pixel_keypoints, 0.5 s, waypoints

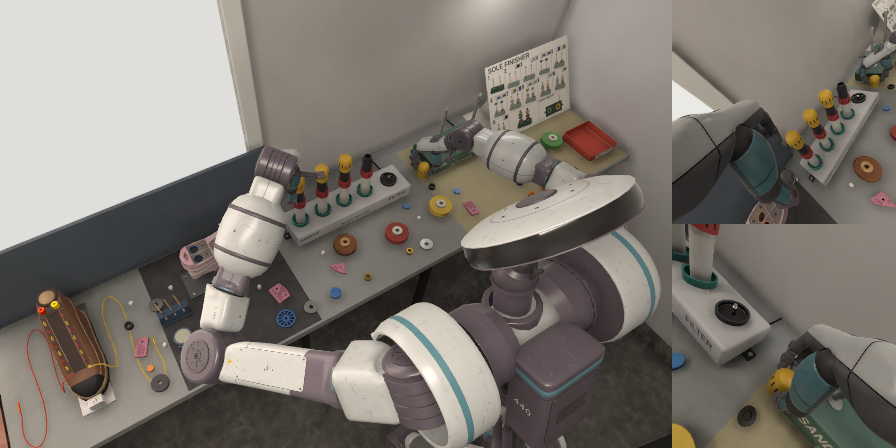R 327 -209 1826, -1 58 82, -76 -53 37, 35, tips 22 31 153, 34 87 154, 8 86 154. L -121 -104 1378, 0 56 83, 6 83 -56, 34, tips 24 -22 138, 23 -97 144, 9 -55 93. Base. Camera 1403, 1 -58 -81

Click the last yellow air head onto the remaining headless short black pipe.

R593372488592412490584404487t502521495i498488497m500489497 L415444453420498457424477455t500500498i501503494m500500500 B500500500
